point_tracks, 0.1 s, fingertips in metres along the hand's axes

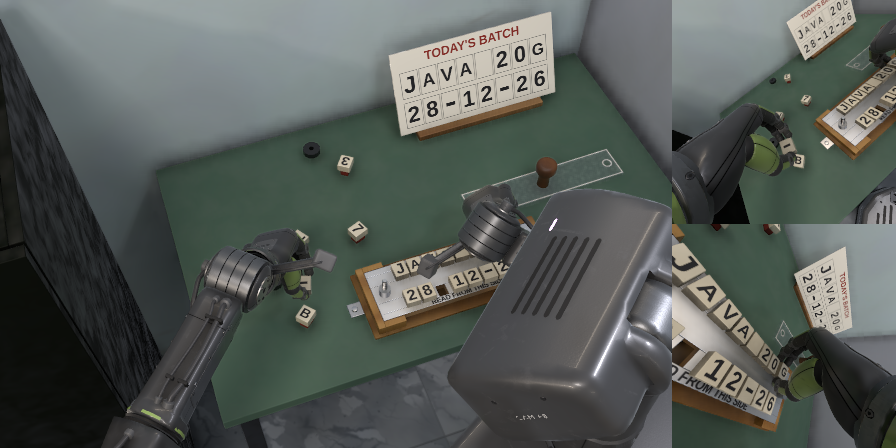R 257 18 1308, 50 41 76, -29 -75 59, 24, tips 14 26 124, 23 64 125, 6 66 125, -10 43 56, -22 42 51. L -49 82 1199, 30 54 79, 4 82 -58, 21, tips 15 -29 124, 24 -64 125, 7 -65 125, -10 -42 56, -22 -42 51. Base. Camera 1130, -5 -58 -81
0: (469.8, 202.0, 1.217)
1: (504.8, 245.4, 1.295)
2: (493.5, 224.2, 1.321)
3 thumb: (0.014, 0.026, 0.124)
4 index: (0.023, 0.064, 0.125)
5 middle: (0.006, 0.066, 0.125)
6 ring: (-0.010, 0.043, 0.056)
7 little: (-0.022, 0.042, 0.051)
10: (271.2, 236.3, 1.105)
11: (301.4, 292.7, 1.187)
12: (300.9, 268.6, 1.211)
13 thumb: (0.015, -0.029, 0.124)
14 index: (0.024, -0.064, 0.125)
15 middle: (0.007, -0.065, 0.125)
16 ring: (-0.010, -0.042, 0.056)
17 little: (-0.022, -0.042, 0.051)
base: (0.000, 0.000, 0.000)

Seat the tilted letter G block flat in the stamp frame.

0: (469.7, 202.6, 1.218)
1: (506.1, 248.4, 1.293)
2: (492.3, 222.6, 1.325)
3 thumb: (0.015, 0.022, 0.124)
4 index: (0.024, 0.072, 0.125)
5 middle: (0.006, 0.070, 0.125)
6 ring: (-0.010, 0.042, 0.058)
7 little: (-0.022, 0.040, 0.055)
10: (296.7, 233.3, 1.105)
11: (325.3, 284.7, 1.193)
12: (323.9, 269.5, 1.208)
13 thumb: (0.016, -0.040, 0.121)
14 index: (0.023, -0.059, 0.124)
15 middle: (0.006, -0.059, 0.123)
17 little: (-0.021, -0.042, 0.051)
